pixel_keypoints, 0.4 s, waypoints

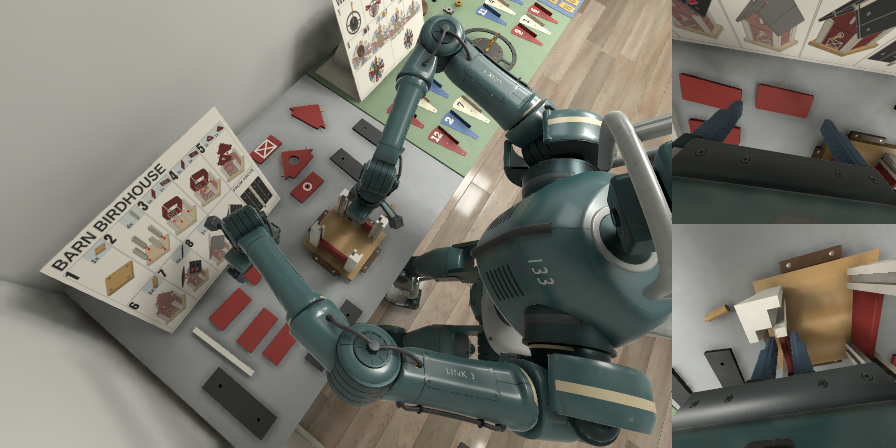R 63 -16 835, -10 37 92, -60 72 -36, 20. L -183 82 760, -10 37 92, 60 -72 36, 110. Base. Camera 819, 10 -37 -92

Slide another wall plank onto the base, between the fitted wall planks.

R535448458529473464521490463 L415526500 B500500500
